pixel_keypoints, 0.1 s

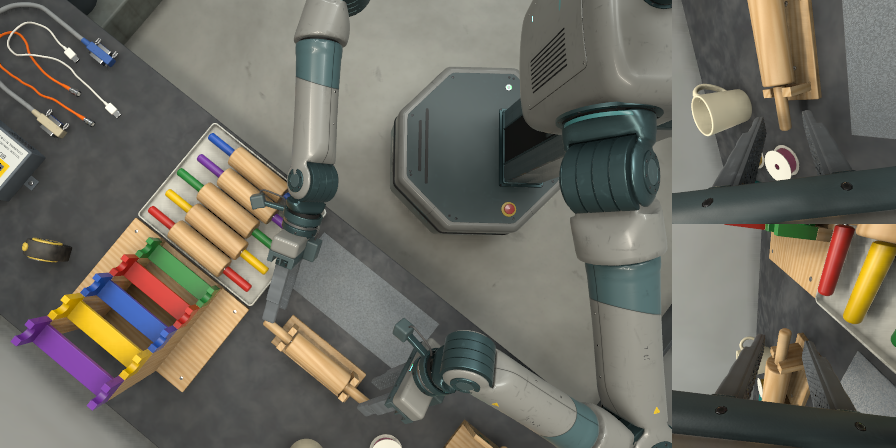R -113 159 888, -28 90 33, 26 -26 93, 48. L 68 316 862, -46 47 75, 50 -57 66, 48. Camera 1767, 0 -7 -100

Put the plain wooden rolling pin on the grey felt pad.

R452560509 L565739525537738522520781523
